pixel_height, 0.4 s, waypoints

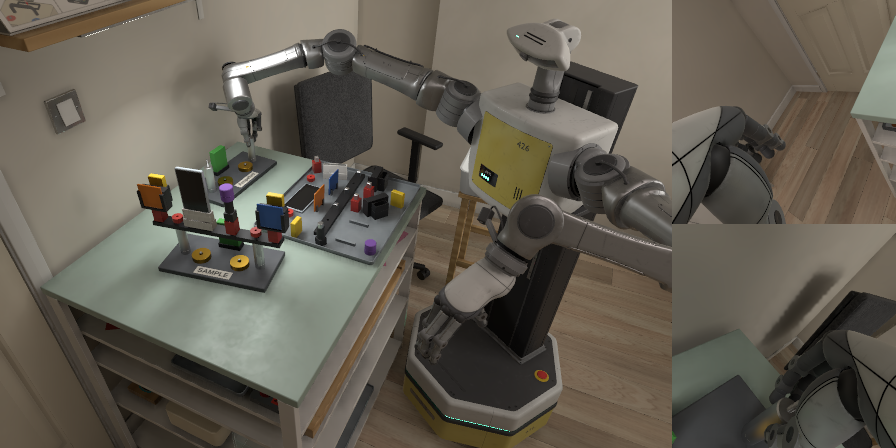R -294 774 1480, 0 100 -1, 14 1 99, 19, tips 16 32 134, 26 66 135, 6 68 135, -11 45 61. L 197 639 534, 0 100 0, 86 0 51, 104, tips 9 10 133, 25 -112 135, 6 -113 135, -11 -113 131. Base. Camera 872, 0 61 79, 100 0 0

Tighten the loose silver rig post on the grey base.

R249139098501515500503t500498500i500502500m500503500r500500501 L451331233 B500500500
